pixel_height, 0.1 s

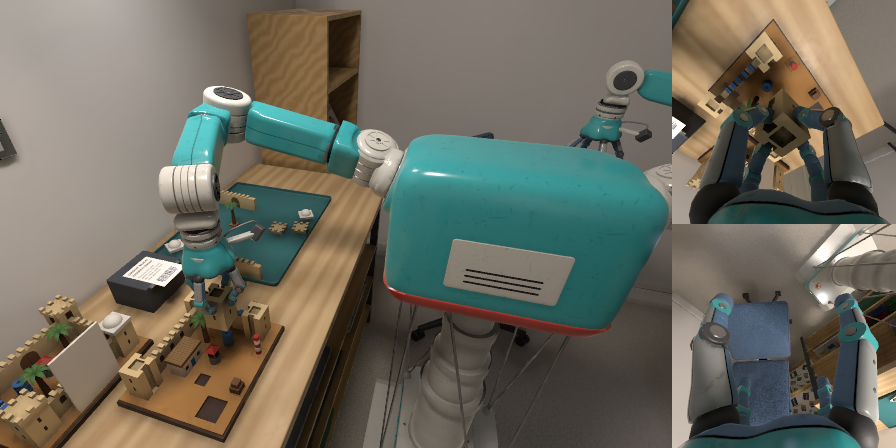R 652 371 862, 0 100 0, -96 0 27, 126, tips 0 -73 123, 72 0 123, 0 72 123, -72 0 123. L -199 452 457, 2 100 1, 98 -1 -20, 28, tips 0 22 124, 18 0 122, 0 -19 123, -24 0 123. Base. Camera 632, 1 54 84, 100 -1 0

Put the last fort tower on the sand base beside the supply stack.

R586165261500500500500 L208333156500505501485t500485493i491502496m497515493r518502492 B500500500
